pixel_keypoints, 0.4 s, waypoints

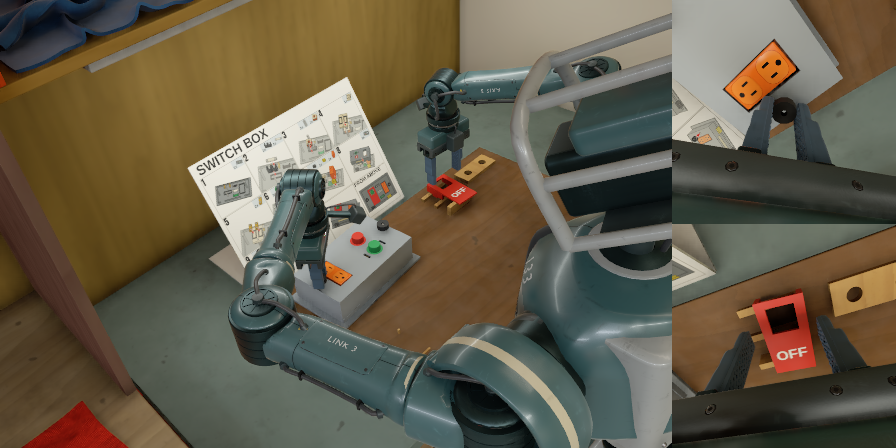R 239 -116 1463, 12 76 64, 78 -47 41, 65. L -31 97 1230, 12 75 65, -10 66 -75, 23. Base. Camera 957, -12 -76 -64

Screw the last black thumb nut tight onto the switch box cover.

R605351500 L473505501474584509491572492 B500500500
